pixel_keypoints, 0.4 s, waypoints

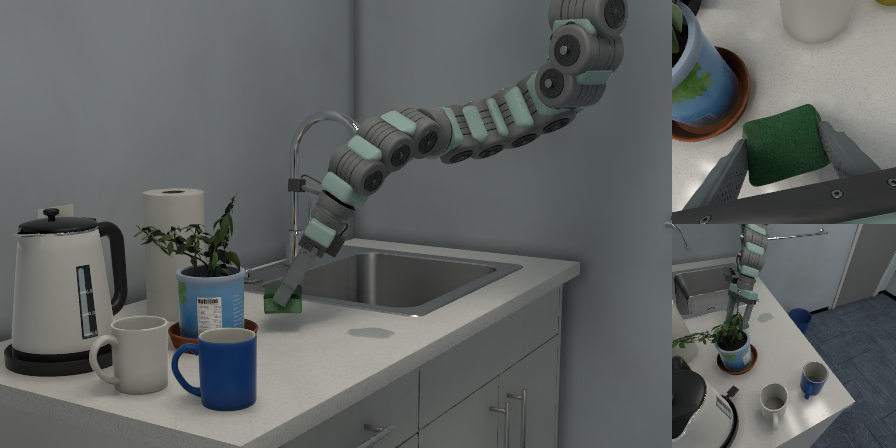R -91 119 1667, -51 84 17, 5 -16 99, 75. Base. Camera 1360, 0 -99 -16

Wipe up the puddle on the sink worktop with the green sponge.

R489515496452611498458592495 B500500500
